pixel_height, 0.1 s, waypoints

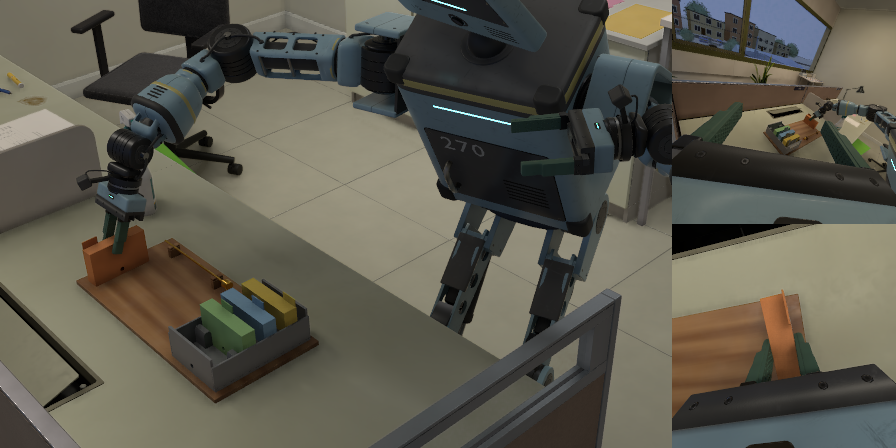R -509 1085 1714, -27 93 -25, -68 -1 73, 29. L 251 680 1307, -100 7 3, 3 -8 100, 110. Base. Camera 1164, -2 52 85, 100 4 0

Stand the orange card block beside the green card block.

R109227119500500500492 L523146484500500500500 B500500500
